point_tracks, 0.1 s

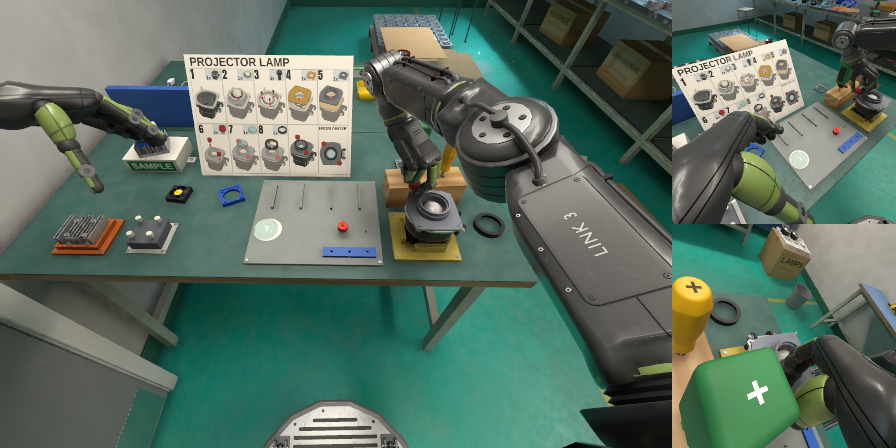R 168 -91 629, 1 63 78, 65 59 -48, 18, tips 15 32 124, 24 66 125, 6 64 125, -10 43 56, -22 42 51. L -297 -94 418, 54 67 51, -35 72 -60, 96, tips 15 12 123, 21 -106 124, 4 -106 125, -13 -107 122, -28 -104 102. Base. Head -1 51. Camera 553, 0 -63 -78
0: (426.1, 132.4, 0.536)
1: (406.1, 176.4, 0.638)
2: (419.9, 185.5, 0.620)
3: (0.015, 0.032, 0.124)
4: (0.024, 0.066, 0.125)
5: (0.006, 0.064, 0.125)
6: (-0.010, 0.043, 0.056)
7: (-0.022, 0.042, 0.051)
10: (39.7, 80.2, 0.357)
11: (93.5, 183.4, 0.383)
12: (156.4, 135.4, 0.452)
13: (0.015, 0.012, 0.123)
14: (0.021, -0.106, 0.124)
15: (0.004, -0.106, 0.125)
16: (-0.013, -0.107, 0.122)
17: (-0.028, -0.104, 0.102)
base: (0.000, 0.000, 0.000)
head: (-0.015, 0.887)

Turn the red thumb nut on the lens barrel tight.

0: (426.2, 131.0, 0.534)
1: (405.2, 175.2, 0.636)
2: (421.2, 184.5, 0.618)
3: (0.015, 0.029, 0.124)
4: (0.024, 0.068, 0.125)
5: (0.006, 0.066, 0.125)
6: (-0.011, 0.043, 0.056)
7: (-0.021, 0.041, 0.052)
10: (39.4, 80.3, 0.357)
11: (93.3, 183.5, 0.383)
12: (156.3, 135.5, 0.452)
